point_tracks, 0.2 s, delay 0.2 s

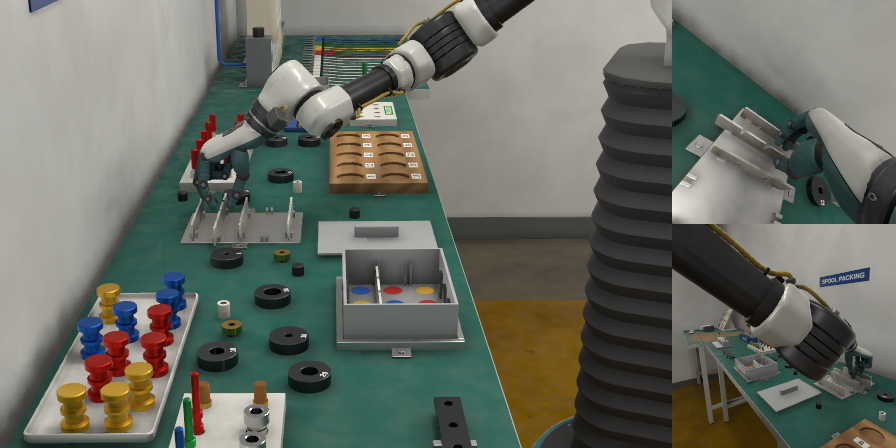R -190 -39 1570, -9 93 35, -100 -8 -4, 13, tips 15 33 124, 24 60 125, 6 60 126, -10 40 66, -21 39 59. Base. Camera 551, 0 -94 -35
0: (223.8, 129.4, 1.528)
1: (230.4, 200.2, 1.570)
2: (210.7, 198.7, 1.569)
3: (0.015, 0.033, 0.124)
4: (0.024, 0.060, 0.125)
5: (0.006, 0.060, 0.126)
6: (-0.010, 0.040, 0.066)
7: (-0.021, 0.039, 0.059)
base: (0.000, 0.000, 0.000)

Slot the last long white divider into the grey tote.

0: (224.3, 135.0, 1.531)
1: (230.2, 205.4, 1.573)
2: (211.6, 204.0, 1.572)
3: (0.015, 0.035, 0.124)
4: (0.024, 0.058, 0.125)
5: (0.006, 0.057, 0.126)
